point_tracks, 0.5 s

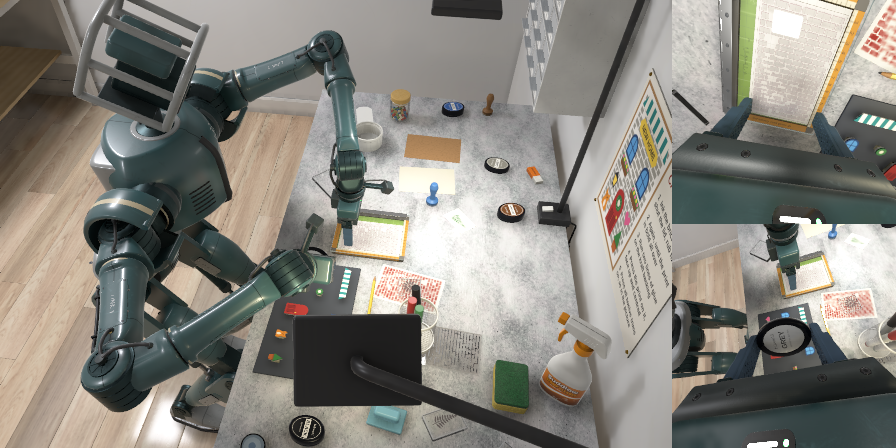R -47 73 1126, 14 -3 99, 98 13 -13, 69. L 38 6 1414, 4 64 77, -18 76 -62, 85. Base. Camera 1086, -2 -68 -73
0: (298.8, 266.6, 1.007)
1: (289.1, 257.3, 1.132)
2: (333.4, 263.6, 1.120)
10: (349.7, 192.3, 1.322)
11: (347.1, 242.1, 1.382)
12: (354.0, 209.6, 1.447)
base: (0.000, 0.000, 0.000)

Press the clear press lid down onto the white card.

0: (298.8, 266.7, 1.007)
1: (290.8, 257.6, 1.132)
2: (331.7, 263.4, 1.121)
10: (348.2, 192.5, 1.343)
11: (345.0, 242.9, 1.396)
12: (351.9, 212.2, 1.466)
